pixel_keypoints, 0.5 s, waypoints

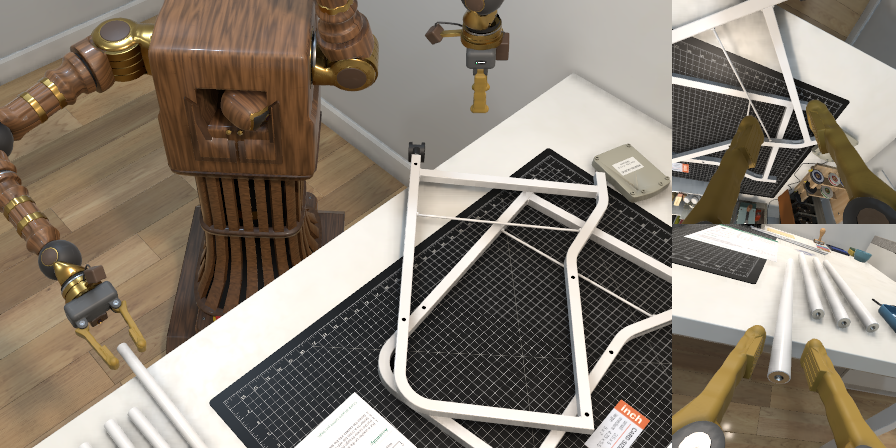R -353 213 1270, 63 71 -30, -76 49 -43, 36. L 257 -231 1346, 12 64 75, 16 -76 63, 43. Camera 1878, 1 -65 -76

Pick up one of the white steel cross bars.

R253615506304675497277707505 L643222500643288500641323500
